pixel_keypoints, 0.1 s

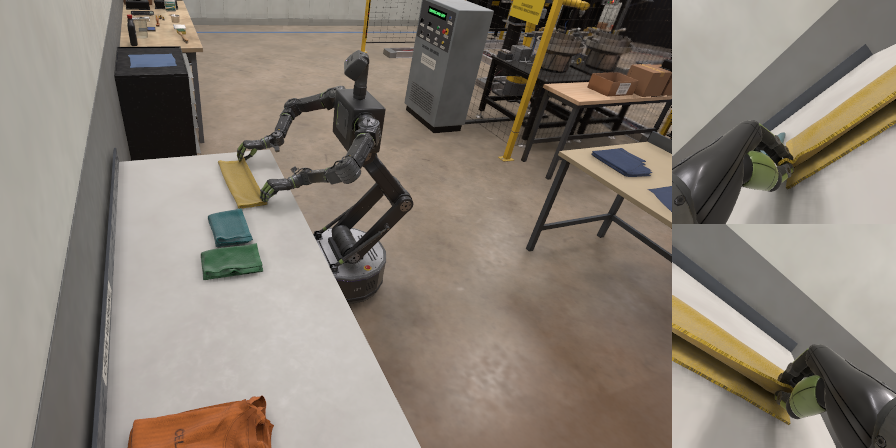R -501 -343 2400, -63 74 24, -68 -37 -63, 0, tips 13 38 124, 21 51 126, 3 50 125, -13 50 122, -28 52 110. L -334 -122 2116, -63 74 24, 68 37 63, 0, tips 15 -42 123, 21 -56 126, 4 -55 126, -12 -51 121, -28 -53 110. Base. Camera 2001, 8 -81 -58

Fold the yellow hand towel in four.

R418376500407404502402400498t502498501i500508500m501508500r500506500l500506500 L443430500431462502425457498t500507501i500499499m500498500r500495500l500495500 B500500500
